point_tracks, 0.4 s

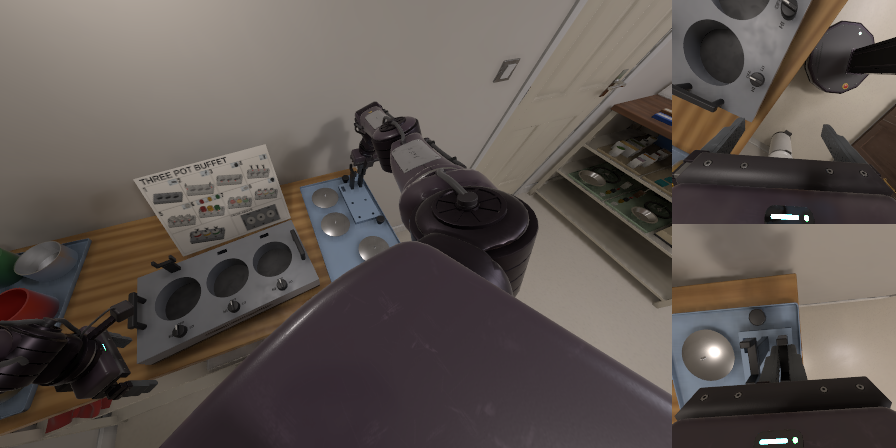R 109 -228 956, -7 40 92, 95 -26 18, 11. L -416 288 464, 0 57 82, 76 53 -37, 110. Base. Head -49 55. Camera 761, 0 -57 -82
0: (366.2, 150.1, 0.846)
1: (357.2, 170.4, 0.953)
2: (364.0, 168.8, 0.958)
10: (79.6, 358.3, 0.365)
11: (148.7, 387.3, 0.440)
12: (121.2, 339.6, 0.488)
base: (0.000, 0.000, 0.000)
head: (-0.861, 0.962)

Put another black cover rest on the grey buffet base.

0: (366.4, 147.9, 0.837)
1: (358.6, 168.3, 0.946)
2: (363.0, 167.3, 0.949)
10: (79.7, 358.3, 0.365)
11: (148.8, 387.2, 0.440)
12: (121.3, 339.5, 0.488)
